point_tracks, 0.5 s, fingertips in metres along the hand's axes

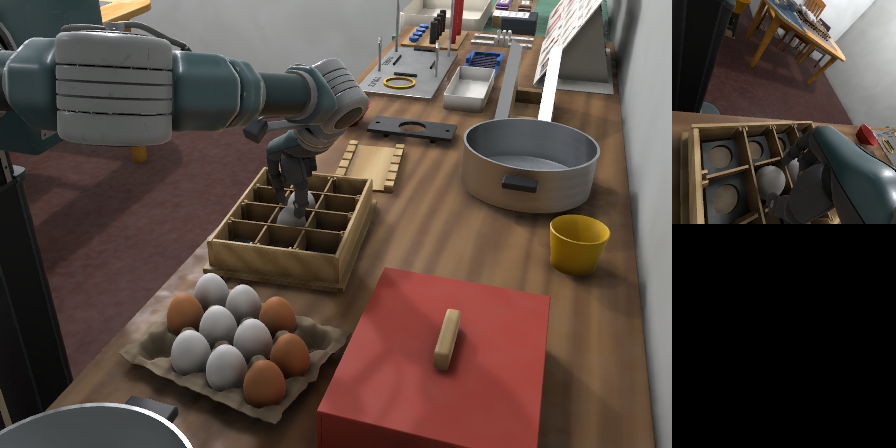R -68 -32 1021, 2 86 51, -53 -42 73, 24, tips 15 21 124, 15 75 125, 6 45 63, -10 42 56, -22 41 51. Base. Camera 566, 0 -86 -50
0: (284.6, 127.0, 0.960)
1: (296.5, 207.6, 1.005)
2: (282.4, 196.0, 1.037)
3 thumb: (0.015, 0.021, 0.124)
4 index: (0.015, 0.075, 0.125)
5 middle: (0.006, 0.045, 0.063)
6 ring: (-0.010, 0.042, 0.056)
7 little: (-0.022, 0.041, 0.051)
base: (0.000, 0.000, 0.000)

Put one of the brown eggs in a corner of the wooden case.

0: (278.4, 141.6, 0.862)
1: (291.9, 230.3, 0.907)
2: (275.1, 216.5, 0.939)
3 thumb: (0.015, 0.020, 0.124)
4 index: (0.015, 0.074, 0.125)
5 middle: (0.006, 0.044, 0.073)
6 ring: (-0.010, 0.040, 0.063)
7 little: (-0.021, 0.040, 0.058)
